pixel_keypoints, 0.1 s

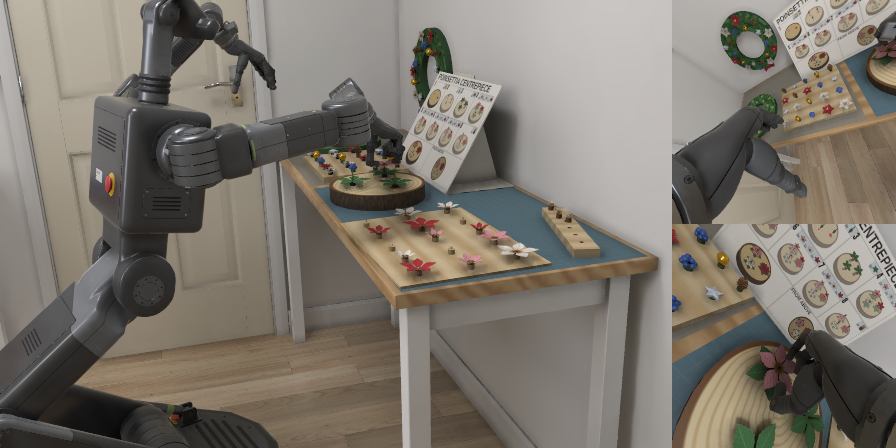R 131 -149 1872, 10 97 23, 87 -20 45, 23, tips 16 20 106, 16 74 108, 6 44 67, -10 41 59, -21 40 53. L -231 -385 2024, 5 95 30, -85 20 -48, 96, tips 15 12 123, 21 -106 124, 4 -106 125, -13 -107 122, -28 -104 102. Base. Camera 501, -5 -95 -30

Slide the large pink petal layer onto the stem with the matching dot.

R545352502545422504554419500t500503499i500498499m500500500r500500500l500500500 L414230500 B500500500
